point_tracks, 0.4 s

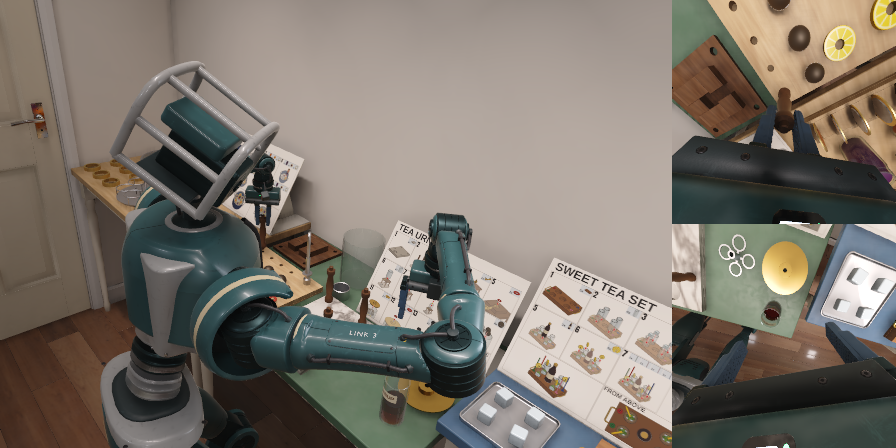R 196 196 1020, -7 89 46, 96 19 -22, 110. L -247 -9 1671, -7 89 46, -100 -8 -1, 23. Base. Camera 907, 7 -89 -45
0: (439.5, 268.8, 0.965)
1: (398.7, 310.4, 1.034)
2: (461.4, 325.3, 1.005)
10: (262.2, 187.7, 1.616)
11: (255.6, 219.8, 1.670)
12: (268.4, 220.8, 1.671)
base: (0.000, 0.000, 0.000)

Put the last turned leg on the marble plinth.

0: (439.5, 268.7, 0.965)
1: (398.7, 310.3, 1.034)
2: (461.5, 325.2, 1.005)
10: (266.9, 184.1, 1.544)
11: (263.3, 218.0, 1.599)
12: (269.8, 218.5, 1.599)
